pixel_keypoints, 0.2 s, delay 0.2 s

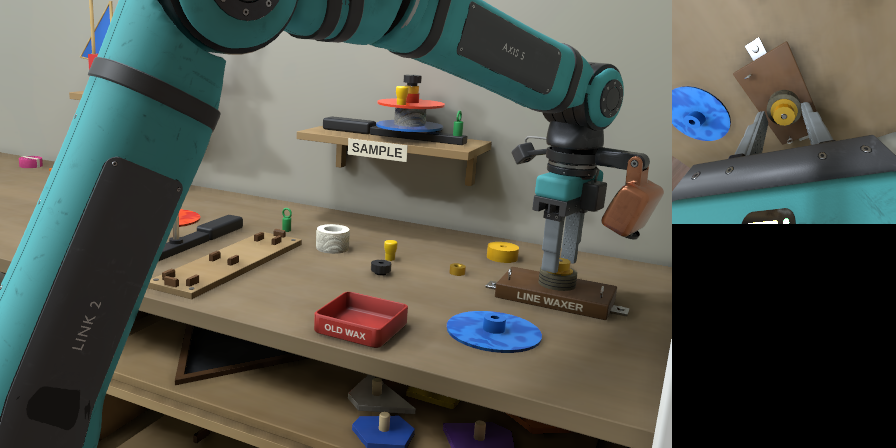R 310 47 997, -4 96 27, 67 -18 72, 48. Camera 370, 4 -96 -28

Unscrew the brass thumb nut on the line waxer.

R732424500718553518724549483
